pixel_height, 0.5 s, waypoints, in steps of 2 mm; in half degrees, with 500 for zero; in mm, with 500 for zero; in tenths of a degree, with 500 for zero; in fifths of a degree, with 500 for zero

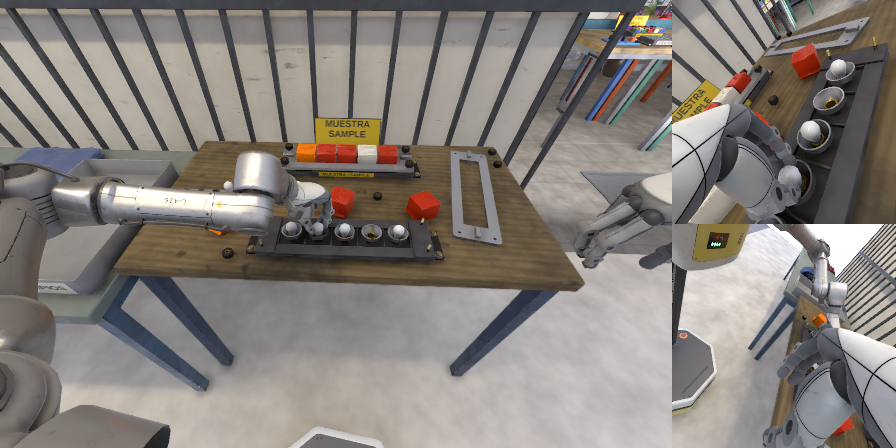R 381 296 219, 0 100 0, -98 0 18, 59, tips 12 13 134, 26 88 135, 7 88 135, -11 44 71. L -45 494 467, 4 100 0, -68 3 -74, 17, tips 16 -32 134, 25 -66 135, 6 -65 135, -11 -47 60. Base. Head 11 46. Camera 1408, 0 72 69, 100 0 0

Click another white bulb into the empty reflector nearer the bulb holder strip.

R620258556500500500499t500499500i500500500m500500500r499500500 L317229450499500500485t504465486i497517493m500515493r500500500 B500500500
